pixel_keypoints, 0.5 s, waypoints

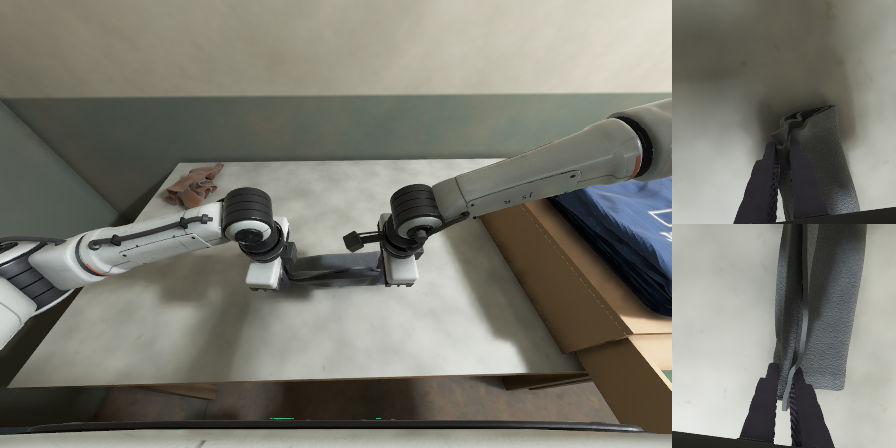R 108 119 530, -1 53 85, -2 -85 53, 12. L -119 126 523, 0 53 85, 5 -85 53, 12. Base. Head 0 49. Camera 1333, 0 -66 -75

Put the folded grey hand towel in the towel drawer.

R559493437548547447546531443 L431498438446535445444550450 B500500500 E500499
